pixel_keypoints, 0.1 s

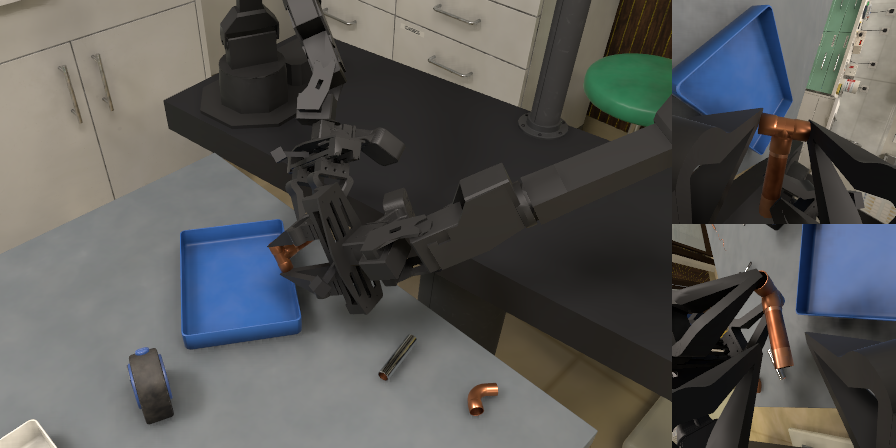R -27 4 822, -9 99 -13, -44 8 90, 38. L -62 39 791, -78 10 62, -36 -88 -32, 38. Camera 663, 0 -75 -66

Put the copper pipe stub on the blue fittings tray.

R487367501489503498469507503 L527537500441521502455572498
